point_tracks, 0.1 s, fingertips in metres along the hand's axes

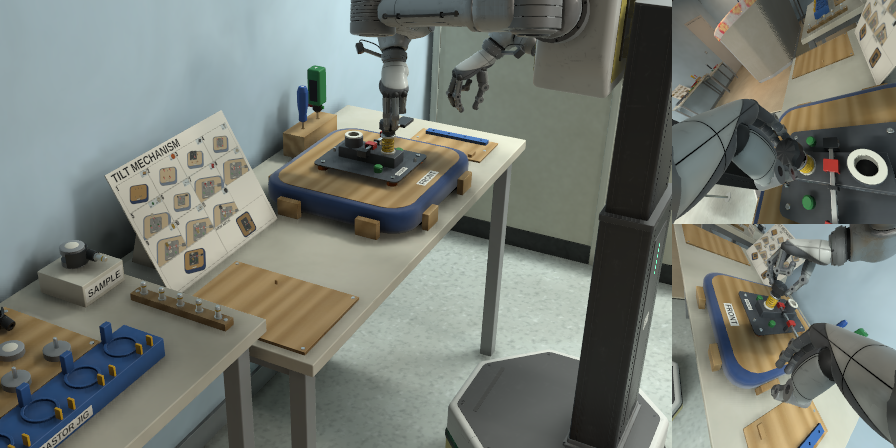R 352 -317 2547, 0 88 47, -98 9 -17, 26, tips 15 29 134, 26 72 136, 7 72 135, -11 43 71. L 134 -259 2411, 1 88 47, -4 -47 88, 39, tips 14 -22 134, 25 -78 136, 5 -77 135, -11 -46 60. Base. Camera 1116, 0 -88 -48
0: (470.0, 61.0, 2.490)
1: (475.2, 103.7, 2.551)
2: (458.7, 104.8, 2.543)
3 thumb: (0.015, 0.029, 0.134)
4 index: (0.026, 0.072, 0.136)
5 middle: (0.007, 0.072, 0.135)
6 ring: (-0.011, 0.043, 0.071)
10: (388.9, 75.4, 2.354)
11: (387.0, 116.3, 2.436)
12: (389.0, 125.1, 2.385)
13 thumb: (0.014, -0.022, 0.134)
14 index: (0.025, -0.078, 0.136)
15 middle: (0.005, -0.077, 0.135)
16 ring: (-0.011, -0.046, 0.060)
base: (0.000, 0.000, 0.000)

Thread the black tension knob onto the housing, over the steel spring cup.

0: (470.0, 61.1, 2.490)
1: (475.3, 103.7, 2.551)
2: (458.6, 104.9, 2.543)
10: (388.8, 75.7, 2.354)
11: (387.1, 117.7, 2.431)
12: (388.7, 124.4, 2.391)
13 thumb: (0.014, -0.025, 0.134)
14 index: (0.025, -0.076, 0.136)
15 middle: (0.005, -0.075, 0.135)
16 ring: (-0.011, -0.047, 0.060)
